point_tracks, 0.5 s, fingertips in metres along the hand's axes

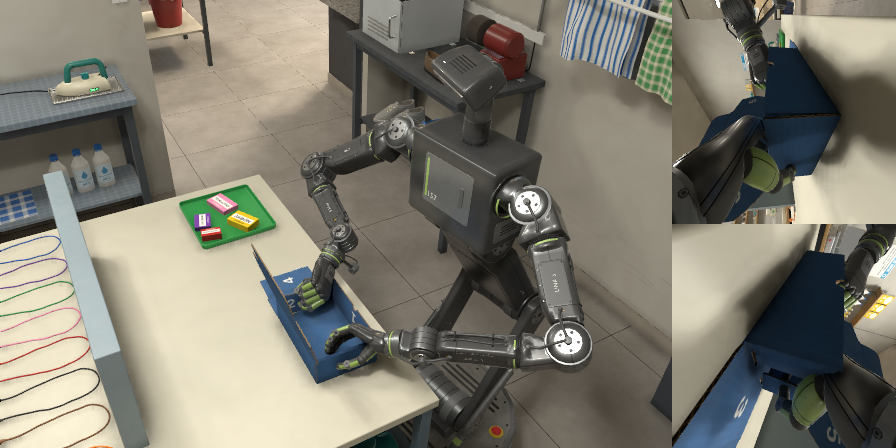R -106 210 1635, -84 53 8, 29 58 -76, 0, tips 15 35 107, 20 49 106, 6 46 62, -10 43 56, -22 42 51. L 4 317 1466, -78 62 14, 44 69 -57, 25, tips 16 -31 123, 21 -73 126, 4 -70 125, -12 -67 122, -28 -69 109. Base. Camera 1180, 0 -80 -60
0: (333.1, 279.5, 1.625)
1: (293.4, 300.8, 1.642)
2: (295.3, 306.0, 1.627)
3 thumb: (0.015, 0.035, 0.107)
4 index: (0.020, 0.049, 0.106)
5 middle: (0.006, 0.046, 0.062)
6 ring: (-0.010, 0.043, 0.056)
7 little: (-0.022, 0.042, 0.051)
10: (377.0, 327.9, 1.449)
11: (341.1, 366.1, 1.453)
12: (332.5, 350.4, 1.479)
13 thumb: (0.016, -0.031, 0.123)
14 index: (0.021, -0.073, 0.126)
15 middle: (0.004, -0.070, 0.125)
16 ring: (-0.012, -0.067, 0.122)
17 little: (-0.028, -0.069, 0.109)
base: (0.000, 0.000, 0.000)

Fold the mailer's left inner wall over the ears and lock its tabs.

0: (333.9, 281.8, 1.632)
1: (293.6, 302.1, 1.647)
2: (295.5, 307.3, 1.631)
3 thumb: (0.016, 0.052, 0.096)
4 index: (0.022, 0.037, 0.098)
5 middle: (0.007, 0.046, 0.063)
6 ring: (-0.010, 0.043, 0.055)
7 little: (-0.021, 0.041, 0.051)
10: (376.7, 329.2, 1.447)
11: (338.7, 363.5, 1.458)
12: (334.6, 356.2, 1.470)
13 thumb: (0.017, -0.043, 0.120)
14 index: (0.021, -0.059, 0.123)
15 middle: (0.004, -0.063, 0.124)
16 ring: (-0.012, -0.063, 0.122)
17 little: (-0.028, -0.065, 0.109)
